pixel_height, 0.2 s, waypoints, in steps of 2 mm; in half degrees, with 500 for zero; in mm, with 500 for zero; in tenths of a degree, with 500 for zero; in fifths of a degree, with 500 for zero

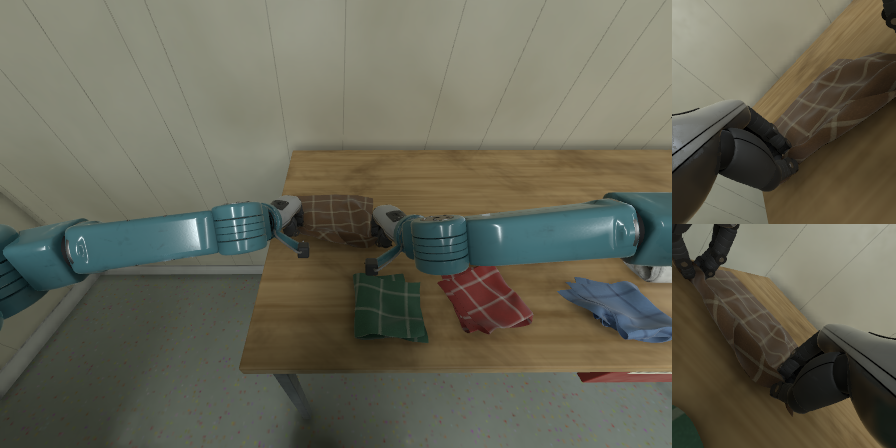R 94 405 352, -4 97 25, -17 -25 95, 0, tips 15 45 122, 20 55 125, 4 57 125. L -93 405 384, 5 97 25, -16 26 -95, 0, tips 16 -45 122, 21 -57 126, 4 -54 124. Base. Head 0 45. Camera 1226, 0 71 71, 100 0 0

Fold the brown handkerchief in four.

R377241411t500492502i501502500m500501500 L295230410t499508503i500499500m500496501 B500500500
